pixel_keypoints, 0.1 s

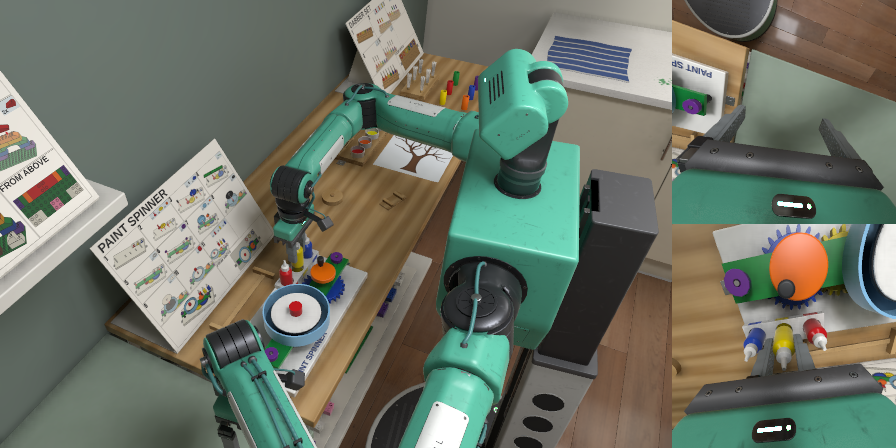R -94 68 1343, 1 73 68, -44 62 -65, 28. L -151 338 978, 1 73 68, -31 65 -70, 110. Base. Camera 1050, 0 -73 -68

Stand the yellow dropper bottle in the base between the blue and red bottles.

R457489504464536502456553506 L404732500397840500427741500 B500500500
